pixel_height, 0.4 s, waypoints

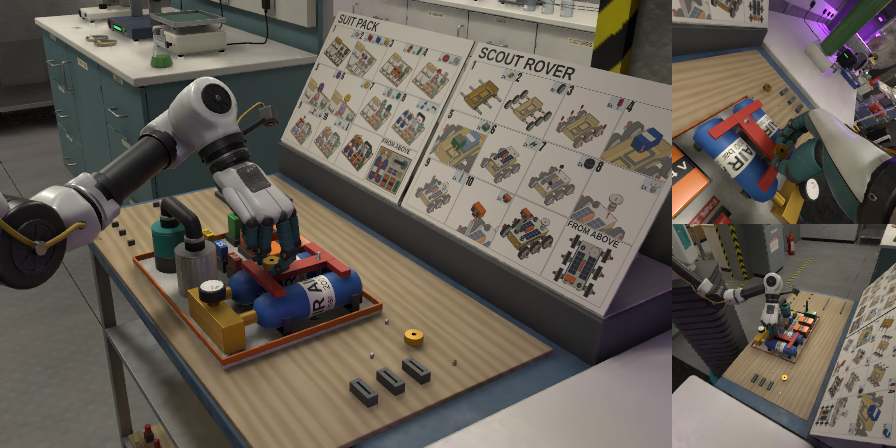R -89 455 875, 0 100 0, 75 0 -67, 17, tips 15 30 124, 24 62 125, 6 62 125, -10 43 56, -22 41 51. Base. Camera 535, 0 42 91, 100 0 0

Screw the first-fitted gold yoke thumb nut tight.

R271259081500485500511t500494500i500504500m500505500r500500500l500500500 B500500500
